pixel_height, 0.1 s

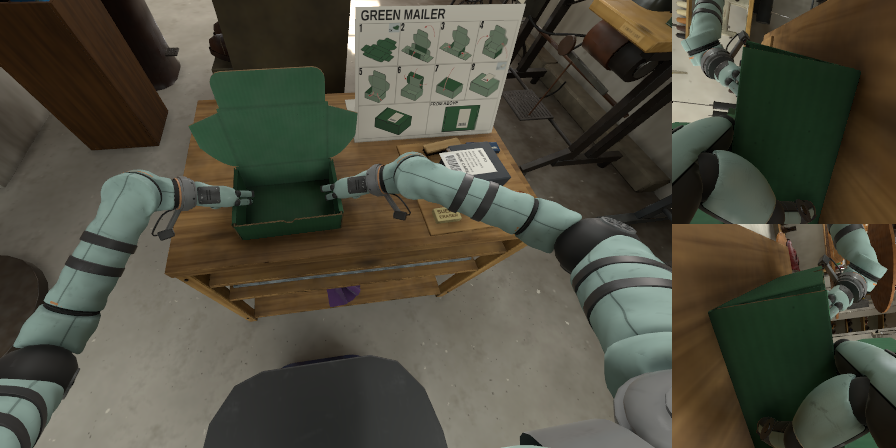R 18 507 367, -29 83 48, -95 -20 -24, 11, tips 14 29 103, 21 53 104, 3 54 105. L -204 507 342, 17 83 54, -98 20 1, 19, tips 13 -24 104, 18 -57 105, 4 -54 105. Base. Head -8 46. Camera 534, 3 87 48, 100 -4 0

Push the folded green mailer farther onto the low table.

R335190035496500498511t499494501i499505501m500503500 L239197035495499500506t499503500i500496500m500496500 B500500500 E501500
